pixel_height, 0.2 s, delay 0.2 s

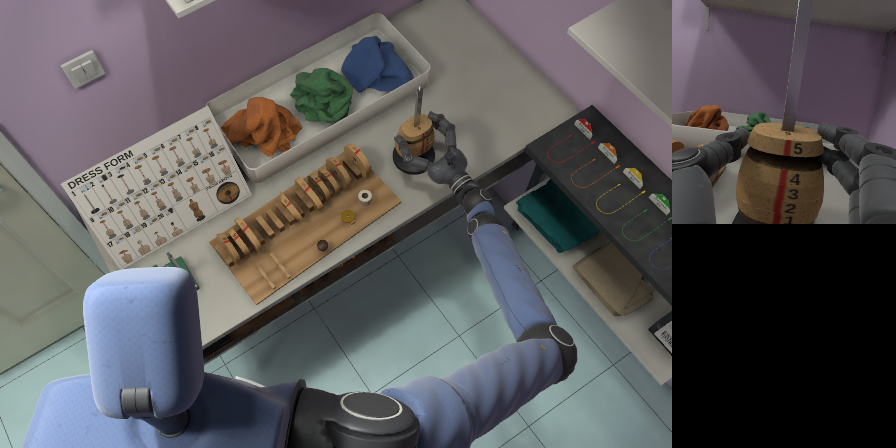R 144 1522 1053, -55 -7 83, 84 -7 54, 84, tips 0 -56 177, 15 53 178, -15 49 178. Base. Camera 1668, -5 89 45, 100 5 0

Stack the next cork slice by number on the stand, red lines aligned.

R417131145500500500485t500502500i500496500m500499500 B500500500
